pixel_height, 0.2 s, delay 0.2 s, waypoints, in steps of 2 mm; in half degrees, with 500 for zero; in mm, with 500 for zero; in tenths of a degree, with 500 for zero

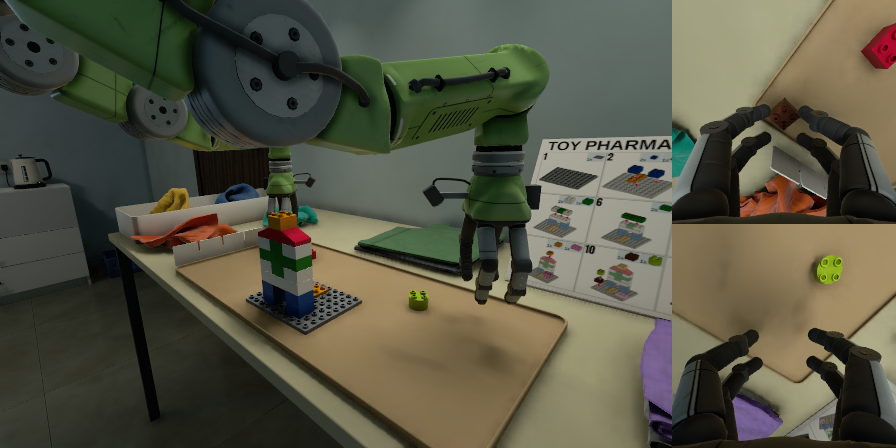R 205 194 422, 0 100 0, 13 0 99, 54, tips 18 -35 146, 18 35 146, -18 35 146, -18 -35 146. L -146 218 866, 0 100 0, -15 0 -99, 30, tips 18 23 146, 18 -23 147, -18 -23 147, -18 24 146. Base. Camera 1031, -1 24 97, 100 3 0

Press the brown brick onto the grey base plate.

R487281418500500500499t500500500i500500500m500500500r500500500 L284234395500500500485t501493500i500509500m500509500r500493500 B500500500
